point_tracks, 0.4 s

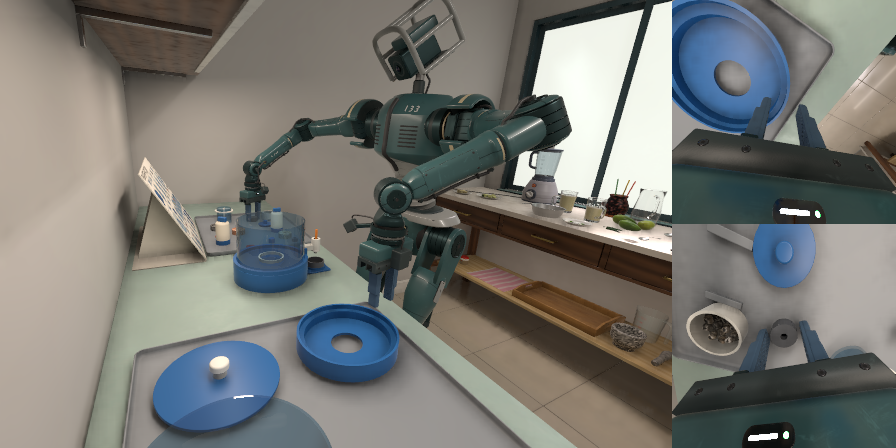R -354 -27 1391, -6 96 28, -47 22 -85, 43. L 92 147 658, -6 96 28, 74 -15 65, 36. Base. Camera 407, 6 -96 -28
0: (251.8, 188.9, 1.358)
1: (257.2, 215.1, 1.418)
2: (247.1, 218.1, 1.364)
10: (386.5, 239.8, 0.624)
11: (389.2, 291.8, 0.676)
12: (371.1, 299.9, 0.639)
base: (0.000, 0.000, 0.000)

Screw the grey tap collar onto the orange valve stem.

0: (251.8, 188.9, 1.358)
1: (253.8, 216.1, 1.400)
2: (250.6, 217.0, 1.382)
